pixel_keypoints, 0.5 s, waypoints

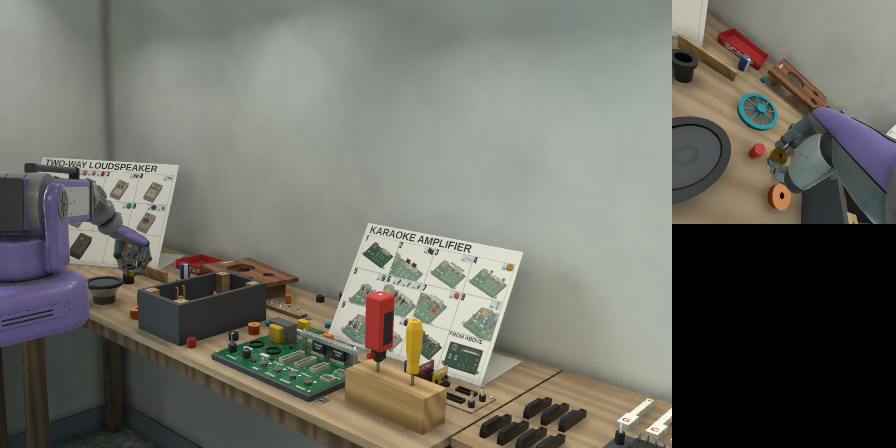R -535 122 1976, -3 98 20, 81 -10 58, 18, tips 15 31 122, 23 65 123, 6 63 123, -8 28 66, -17 30 57. Base. Camera 646, 3 -98 -21

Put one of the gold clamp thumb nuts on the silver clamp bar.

R340491497339559498344556497t501514495i499493498m500493497r500500498l500501499 B500500500
